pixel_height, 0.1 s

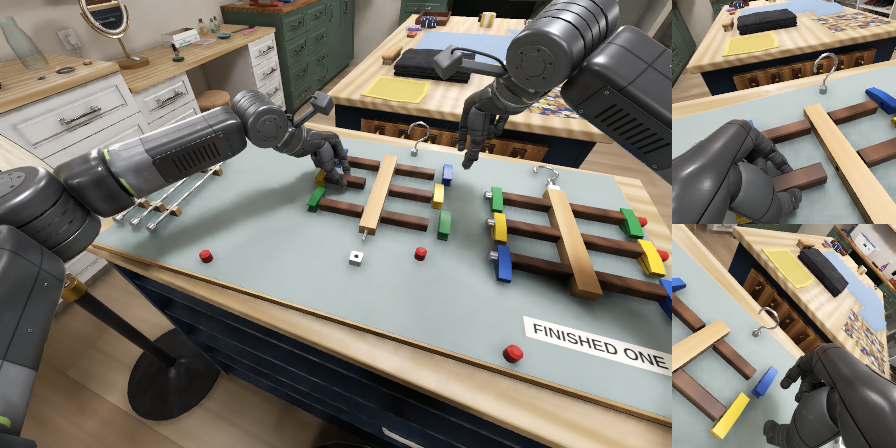R 227 273 438, 0 100 0, 14 0 99, 24, tips 15 19 124, 15 75 125, 6 43 75, -10 40 66, -21 39 59. L 11 354 483, 47 87 -15, -29 0 -96, 8, tips 16 -28 124, 17 -57 126, 7 -45 63, -10 -42 56, -22 -41 51. Base. Camera 390, -2 72 70, 100 2 0

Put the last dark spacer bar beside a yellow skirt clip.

R464152118500500500499t500500500i500500500m500500499r500500500l500500500 L344177033500500500492t502482495i503518493m500500500r500500500l500500500 B500500500
